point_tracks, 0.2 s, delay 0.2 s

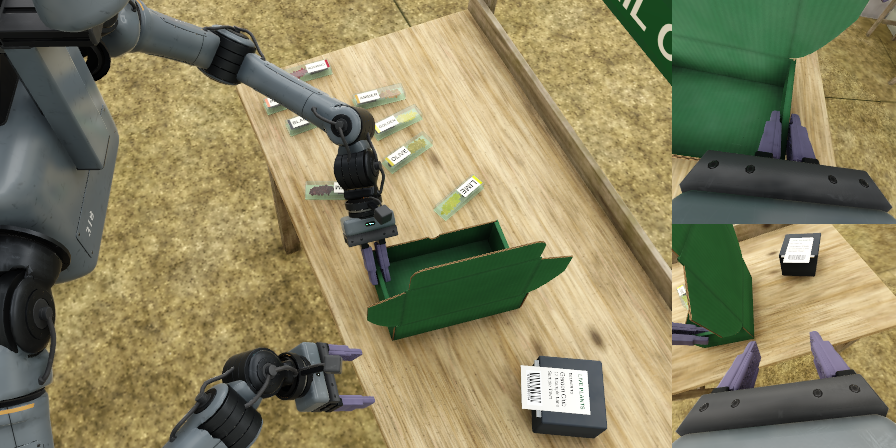R 35 250 1149, 74 16 66, 23 85 -47, 70. L 82 98 1341, 21 96 20, -97 24 -11, 14. Base. Camera 1289, -2 -48 -88
0: (299.6, 375.6, 1.070)
1: (349.9, 351.2, 1.170)
2: (363.6, 404.1, 1.128)
10: (365.3, 214.0, 1.317)
11: (369.7, 276.9, 1.340)
12: (386.8, 272.6, 1.343)
base: (0.000, 0.000, 0.000)

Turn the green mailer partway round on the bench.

0: (299.1, 376.0, 1.070)
1: (349.4, 351.6, 1.170)
2: (363.1, 404.5, 1.128)
10: (351.2, 237.1, 1.294)
11: (369.3, 297.8, 1.319)
12: (384.0, 289.5, 1.327)
